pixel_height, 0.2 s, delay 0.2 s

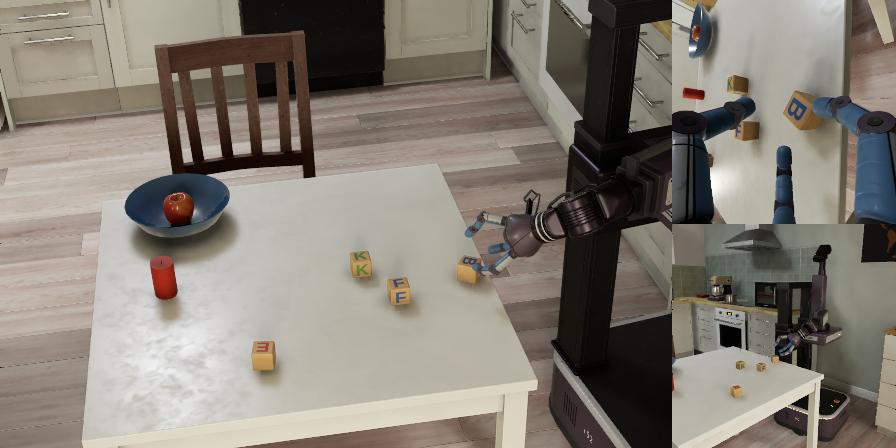R 237 1199 1752, -68 58 44, 49 81 -31, 64, tips 0 -40 146, 34 20 146, -34 20 146. Camera 1280, -3 54 84, 100 5 0

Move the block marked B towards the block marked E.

R468257051490492485501t500500500i500500500m500500500
